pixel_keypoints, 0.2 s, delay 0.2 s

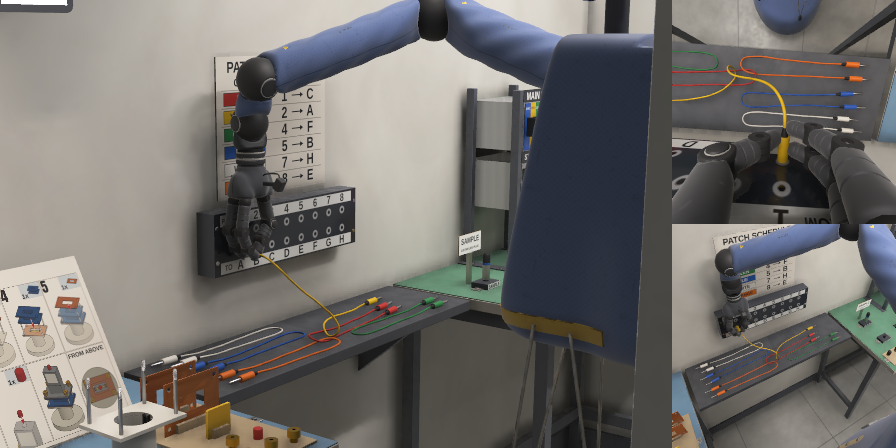R -174 52 2201, 1 98 18, -60 15 -78, 5, tips 0 -15 175, 15 12 177, -15 15 177. Base. Camera 1481, 0 -98 -18

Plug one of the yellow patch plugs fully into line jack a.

R412450502416534501410536503t500529484i500477488m500476489
